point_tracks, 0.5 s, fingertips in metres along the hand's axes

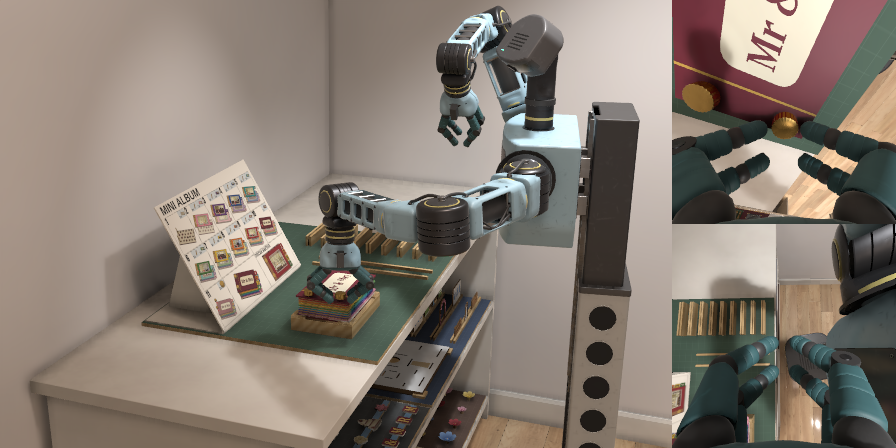R 294 -205 2156, 18 69 70, 93 11 -34, 11, tips 19 -13 130, 19 14 131, -19 14 131, -19 -14 131. L 9 166 1917, 1 97 23, 100 -1 1, 28, tips 19 22 109, 19 -22 109, -19 -22 109, -19 21 109. Base. Camera 1669, 0 -95 -32
0: (457.2, 94.3, 2.072)
1: (455.0, 134.4, 2.162)
2: (468.0, 135.5, 2.151)
3 thumb: (0.019, -0.013, 0.130)
4 index: (0.019, 0.014, 0.131)
5 middle: (-0.019, 0.014, 0.131)
6 ring: (-0.019, -0.014, 0.131)
10: (339.1, 247.0, 1.889)
11: (350.9, 303.1, 1.917)
12: (327.8, 303.3, 1.916)
13 thumb: (0.019, 0.022, 0.109)
14 index: (0.019, -0.022, 0.109)
15 middle: (-0.019, -0.022, 0.109)
16 ring: (-0.019, 0.021, 0.109)
base: (0.000, 0.000, 0.000)

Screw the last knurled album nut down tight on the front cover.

0: (457.3, 94.2, 2.072)
1: (455.0, 134.4, 2.162)
2: (468.0, 135.5, 2.151)
5 middle: (-0.019, 0.013, 0.131)
6 ring: (-0.019, -0.013, 0.131)
10: (343.2, 245.9, 1.896)
11: (351.7, 296.0, 1.953)
12: (345.7, 304.8, 1.909)
